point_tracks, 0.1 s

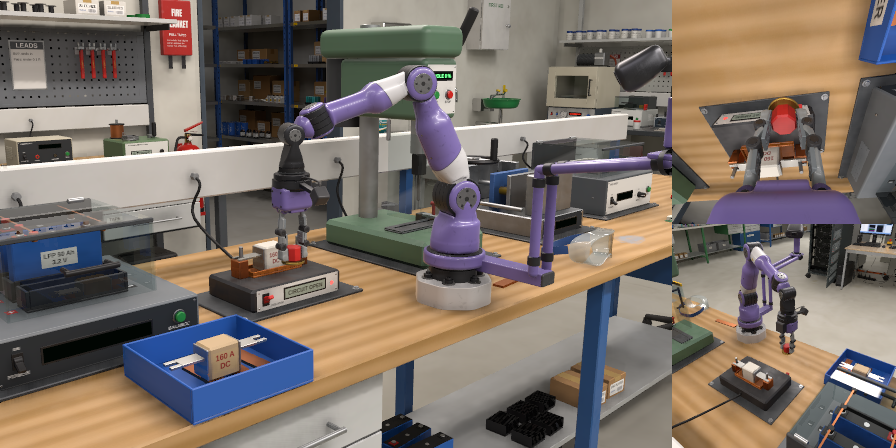R -78 48 1267, 0 98 21, -79 13 -60, 28. Camera 447, 0 -98 -22
0: (290.8, 183.8, 1.242)
1: (302.8, 247.9, 1.281)
2: (280.4, 252.0, 1.252)

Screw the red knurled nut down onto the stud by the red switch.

0: (282.2, 173.6, 1.252)
1: (290.6, 237.5, 1.292)
2: (274.7, 241.1, 1.264)
